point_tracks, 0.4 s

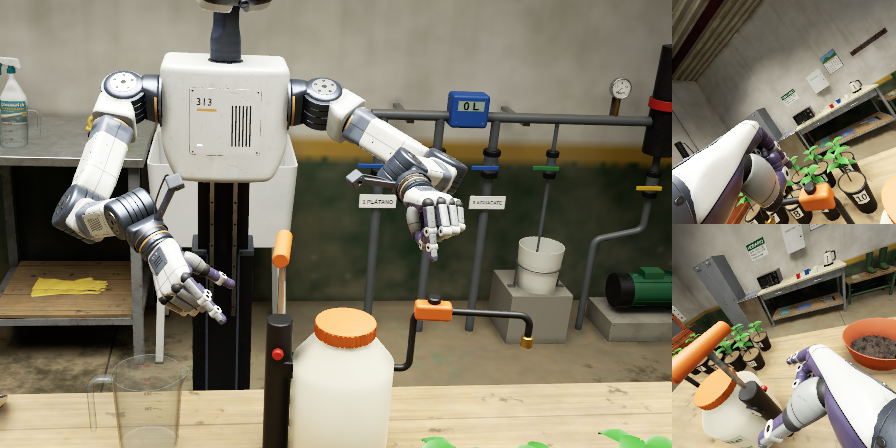R -182 123 1344, 79 56 25, 0 40 -91, 72, tips 15 -12 123, 16 105 124, 6 44 74, -10 40 67, -21 39 60. L 158 49 1342, 10 93 -36, -30 37 88, 0, tips 21 -44 81, 17 -48 125, 6 -43 74, -10 -40 67, -22 -38 59. Camera 904, 6 -93 -36
0: (160.5, 258.3, 1.314)
1: (226.3, 285.6, 1.386)
2: (219.2, 313.3, 1.302)
3: (0.015, -0.012, 0.123)
4: (0.016, 0.105, 0.124)
5: (0.006, 0.044, 0.074)
6: (-0.010, 0.040, 0.067)
7: (-0.021, 0.039, 0.060)
10: (422.2, 185.4, 1.384)
11: (430.0, 255.2, 1.350)
12: (435.0, 251.1, 1.333)
13: (0.021, -0.044, 0.081)
14: (0.017, -0.048, 0.125)
15: (0.006, -0.043, 0.074)
16: (-0.010, -0.040, 0.067)
17: (-0.022, -0.038, 0.059)

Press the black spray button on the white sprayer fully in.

0: (167.5, 263.3, 1.314)
1: (232.6, 290.4, 1.386)
2: (225.5, 319.5, 1.303)
4: (0.015, 0.106, 0.124)
6: (-0.010, 0.041, 0.066)
7: (-0.021, 0.038, 0.060)
10: (419.4, 191.7, 1.383)
11: (430.2, 261.7, 1.350)
12: (434.6, 257.7, 1.333)
15: (0.006, -0.043, 0.075)
